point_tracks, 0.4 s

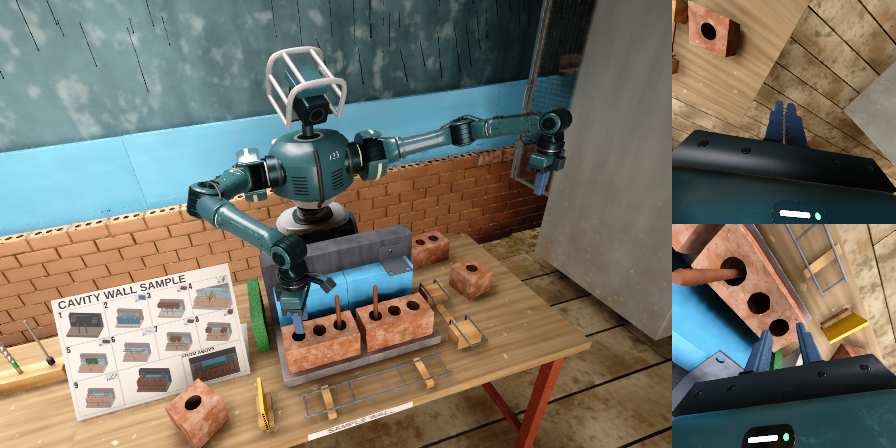R -84 238 874, 8 86 50, -11 51 -85, 34. L 619 -104 1093, 7 86 51, 80 -35 48, 5. Base. Camera 1555, -7 -86 -51
0: (293.7, 282.4, 0.814)
1: (302.4, 312.8, 0.897)
2: (298.1, 329.2, 0.851)
10: (547.3, 151.1, 1.032)
11: (540.3, 187.7, 1.099)
12: (536.0, 190.2, 1.087)
base: (0.000, 0.000, 0.000)

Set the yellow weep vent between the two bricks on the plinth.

0: (268.2, 300.2, 0.793)
1: (284.8, 330.9, 0.871)
2: (268.4, 345.6, 0.836)
10: (547.3, 151.0, 1.032)
11: (540.5, 187.4, 1.100)
12: (535.8, 190.2, 1.086)
